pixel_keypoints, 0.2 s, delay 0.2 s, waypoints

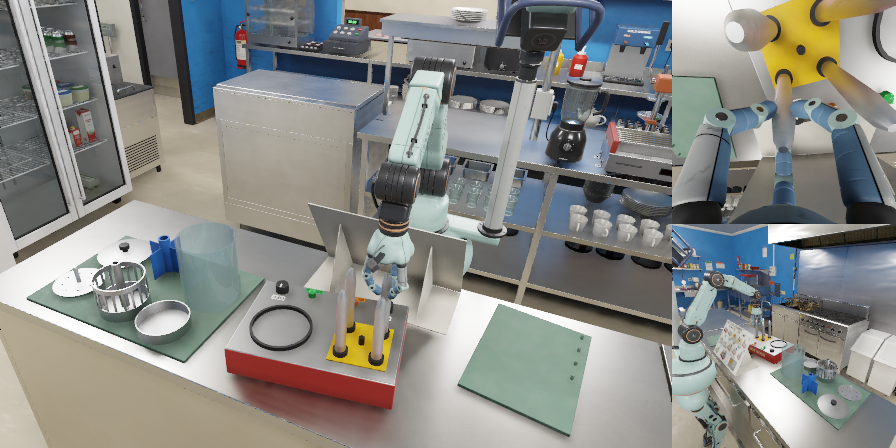R 109 140 1018, -3 86 50, -51 -45 74, 17, tips 0 -17 146, 14 8 146, -15 8 146. Base. Camera 852, 3 -86 -50

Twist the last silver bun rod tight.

R554525500549600504549590496t500520490i474488482m525486483 B500500500
